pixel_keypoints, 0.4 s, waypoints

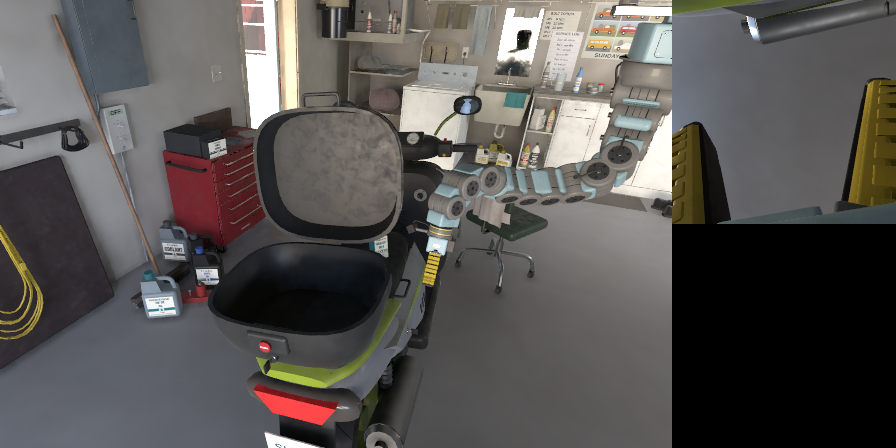R 270 159 1164, -16 96 25, 29 -19 94, 92. Base. Camera 1659, 2 -88 -47

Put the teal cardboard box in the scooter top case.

R587495623577552612571540607 B500500500
